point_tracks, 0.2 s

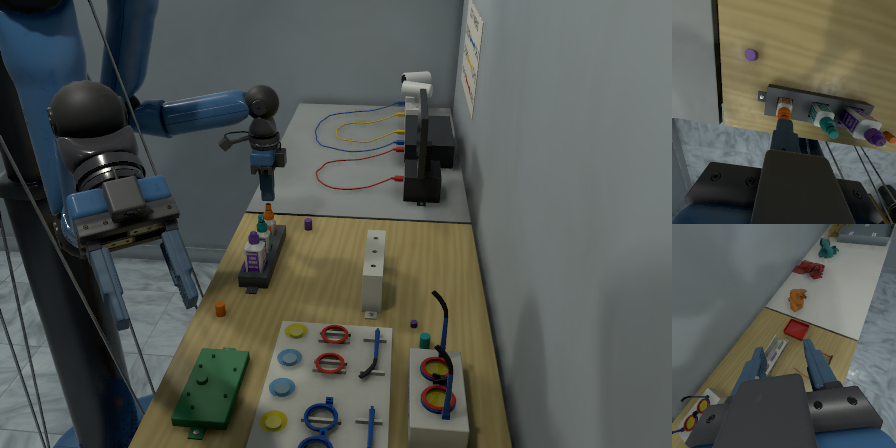R -171 75 569, 42 85 -32, -86 25 -45, 54. L -159 -68 1409, 0 87 49, -11 49 -87, 0. Base. Camera 766, 0 -87 -49
0: (116.2, 196.0, 0.608)
1: (191.9, 290.1, 0.586)
2: (114.1, 314.4, 0.553)
10: (263.8, 146.2, 1.350)
11: (266.1, 196.0, 1.400)
12: (267.9, 192.2, 1.418)
base: (0.000, 0.000, 0.000)

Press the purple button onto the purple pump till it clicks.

0: (116.2, 195.9, 0.608)
1: (192.0, 290.1, 0.586)
2: (114.2, 314.3, 0.553)
10: (263.8, 146.3, 1.350)
11: (266.2, 196.0, 1.400)
12: (267.9, 192.2, 1.418)
base: (0.000, 0.000, 0.011)
